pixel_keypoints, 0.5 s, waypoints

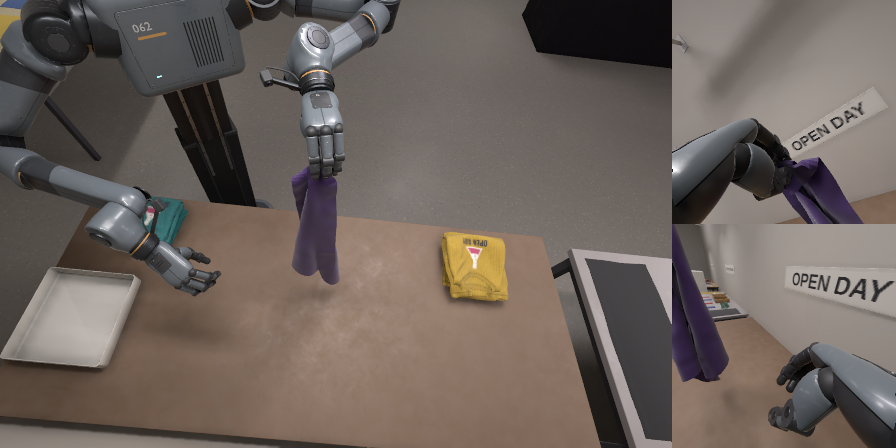R -312 109 772, 38 20 90, 56 72 -40, 31, tips 17 23 124, 26 70 125, 6 70 125, -15 71 121. L -33 -100 582, 3 88 48, -22 -46 86, 0, tips 17 -45 120, 25 -59 124, 6 -58 123, -13 -54 121. Base. Camera 1085, 7 -49 -87

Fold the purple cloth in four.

R338556490386546474391569475t500500500i500500500m500500500r500501500 L473323485480424489483429490t504483492i499514494m500506497r500500500 B500500500
